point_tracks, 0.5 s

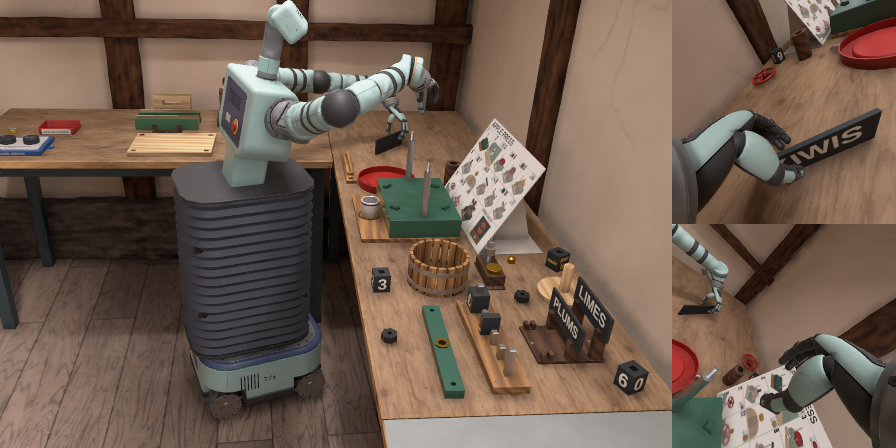R 270 -352 1878, 17 71 69, 54 -65 53, 47, tips 13 10 104, 18 69 106, 3 70 105. L 230 -350 2514, -24 94 24, -85 -32 41, 33, tips 12 -16 104, 18 -62 105, 3 -63 105. Base. Camera 1689, 3 -88 -47
0: (423.3, 68.3, 1.796)
1: (421.0, 110.1, 1.860)
2: (431.5, 97.7, 1.896)
3: (0.013, 0.010, 0.104)
4: (0.018, 0.069, 0.106)
5: (0.003, 0.070, 0.105)
10: (401.4, 104.5, 2.485)
11: (387.3, 132.7, 2.525)
12: (399.4, 136.3, 2.503)
13: (0.012, -0.016, 0.104)
14: (0.018, -0.062, 0.105)
15: (0.003, -0.063, 0.105)
base: (0.000, 0.000, 0.000)

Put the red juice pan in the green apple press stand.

3: (0.013, 0.009, 0.104)
4: (0.017, 0.069, 0.106)
5: (0.004, 0.070, 0.105)
10: (402.4, 94.8, 2.462)
11: (388.2, 123.4, 2.502)
12: (400.4, 126.9, 2.480)
